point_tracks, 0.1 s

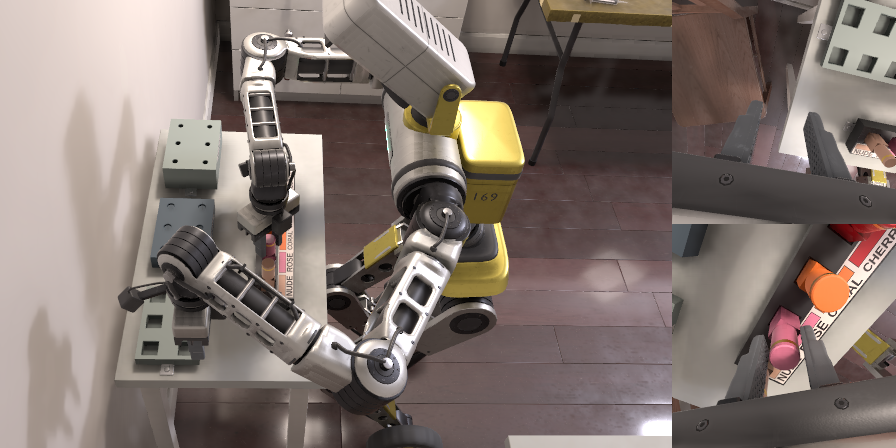R -128 39 1347, -8 64 76, 69 -52 50, 31. L -208 174 1073, -8 64 76, -3 -77 64, 40. Base. Camera 1153, 8 -64 -76
0: (268.0, 201.8, 1.255)
1: (257.8, 250.6, 1.334)
2: (277.6, 236.4, 1.359)
10: (192.1, 292.8, 0.982)
11: (199.9, 320.3, 1.092)
12: (196.3, 354.7, 1.054)
base: (0.000, 0.000, 0.000)

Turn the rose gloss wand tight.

0: (268.1, 201.9, 1.255)
1: (264.0, 251.3, 1.334)
2: (271.6, 235.9, 1.359)
10: (191.8, 292.9, 0.981)
11: (199.8, 320.4, 1.092)
12: (196.2, 354.8, 1.054)
